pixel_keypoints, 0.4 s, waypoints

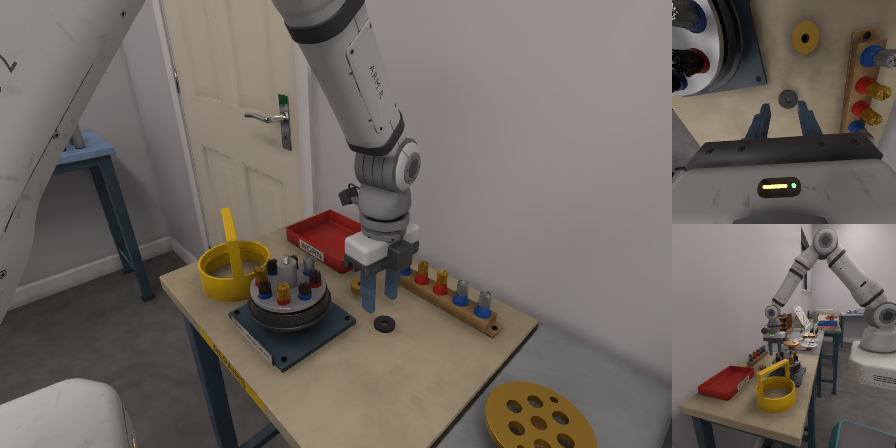R 70 116 595, 1 88 47, 78 -31 55, 39. Base. Camera 1243, -1 -88 -47

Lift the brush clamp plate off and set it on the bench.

R482406419465525446504518410
